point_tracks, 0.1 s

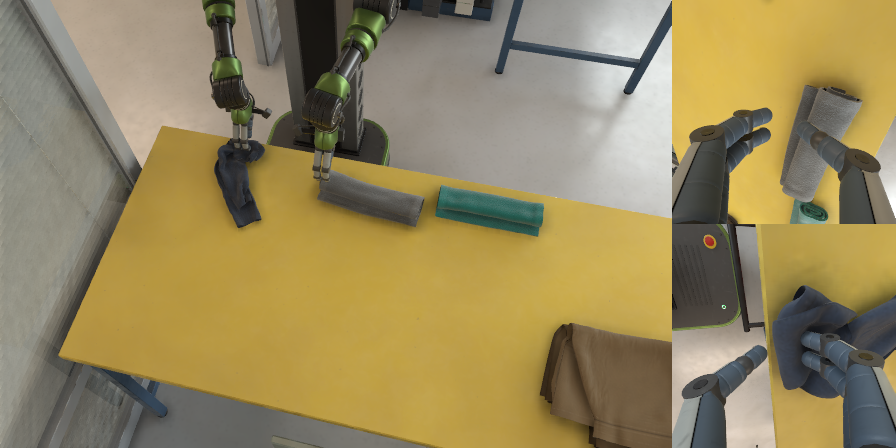R -258 -242 1848, 0 65 76, -17 75 -64, 35, tips 0 -26 145, 12 25 147, -12 26 147. L -28 -135 1648, -6 76 65, 23 -62 75, 26, tips 0 22 146, 12 -20 147, -12 -21 147. Base. Camera 2328, -3 -47 -88
0: (240.8, 105.8, 1.757)
1: (247.7, 132.5, 1.866)
2: (242.8, 145.1, 1.831)
3: (0.000, -0.026, 0.145)
4: (0.012, 0.025, 0.147)
5: (-0.012, 0.026, 0.147)
10: (326.3, 130.3, 1.570)
11: (326.2, 165.3, 1.665)
12: (321.9, 175.3, 1.631)
13: (0.000, 0.022, 0.146)
14: (0.012, -0.020, 0.147)
15: (-0.012, -0.021, 0.147)
base: (0.000, 0.000, 0.000)

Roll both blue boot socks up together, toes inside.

0: (243.7, 101.7, 1.775)
1: (248.7, 133.1, 1.874)
2: (243.5, 143.4, 1.834)
5: (-0.012, 0.024, 0.147)
10: (326.3, 130.2, 1.570)
11: (326.2, 165.3, 1.665)
12: (321.9, 175.2, 1.631)
14: (0.012, -0.021, 0.147)
